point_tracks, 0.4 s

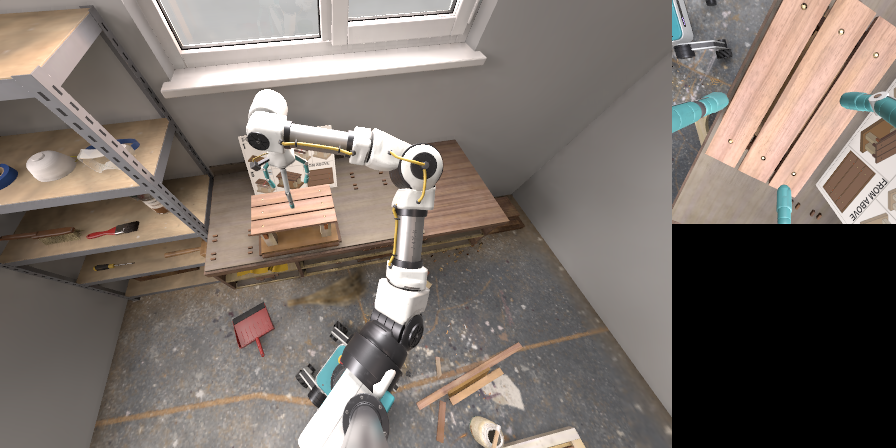R -159 -117 781, 0 50 87, -19 -85 49, 118, tips 0 -65 200, 57 33 200, -57 33 200. Base. Head -50 60. Camera 949, 0 -50 -87
0: (282.6, 164.3, 0.677)
1: (291.3, 205.4, 0.747)
2: (287.8, 174.6, 0.815)
3: (0.000, -0.065, 0.200)
4: (0.057, 0.033, 0.200)
5: (-0.057, 0.033, 0.200)
base: (0.000, 0.000, 0.000)
head: (-0.872, 1.047)

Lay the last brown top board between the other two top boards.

done
